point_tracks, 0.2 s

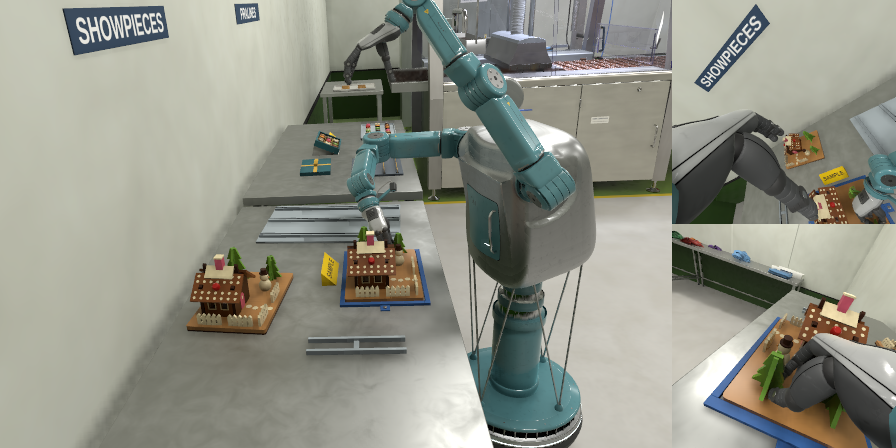R 167 75 1538, 46 84 27, -12 36 -92, 5, tips 15 32 124, 15 61 125, 6 44 74. L 89 -377 1357, 0 93 38, 98 -8 20, 96, tips 15 12 123, 21 -106 124, 4 -106 125. Base. Camera 711, -6 -92 -39
0: (373.6, 213.9, 1.506)
1: (391.8, 246.8, 1.550)
2: (391.6, 250.3, 1.526)
3: (0.015, 0.032, 0.124)
4: (0.015, 0.061, 0.125)
5: (0.006, 0.044, 0.074)
10: (370.4, 28.0, 1.311)
11: (390.6, 76.8, 1.368)
12: (347.5, 78.0, 1.345)
13: (0.015, 0.012, 0.123)
14: (0.021, -0.106, 0.124)
15: (0.004, -0.106, 0.125)
base: (0.000, 0.000, 0.000)

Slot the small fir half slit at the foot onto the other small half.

0: (373.0, 213.3, 1.505)
1: (391.2, 246.2, 1.549)
2: (391.0, 249.7, 1.526)
4: (0.015, 0.062, 0.125)
